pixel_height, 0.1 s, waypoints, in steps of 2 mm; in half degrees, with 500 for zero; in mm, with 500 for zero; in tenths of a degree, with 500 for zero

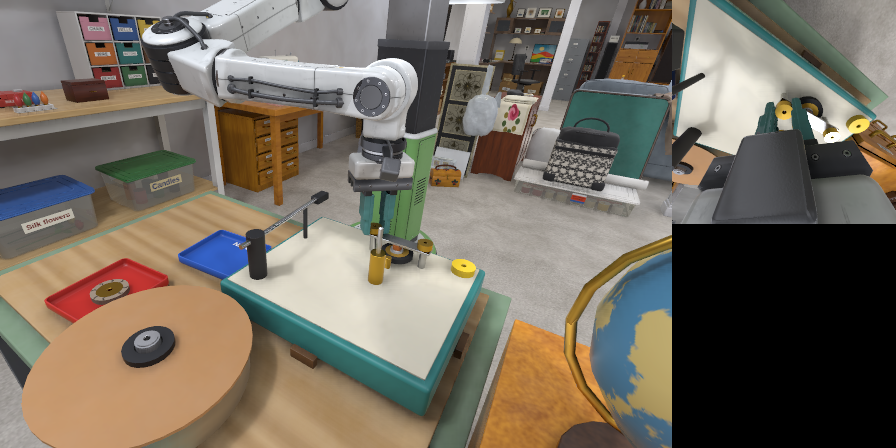R 78 288 536, 0 100 0, 98 0 19, 23. Base. Camera 1208, 2 47 88, 100 -4 0

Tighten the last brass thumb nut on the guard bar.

R374224460500580500477 B500500500
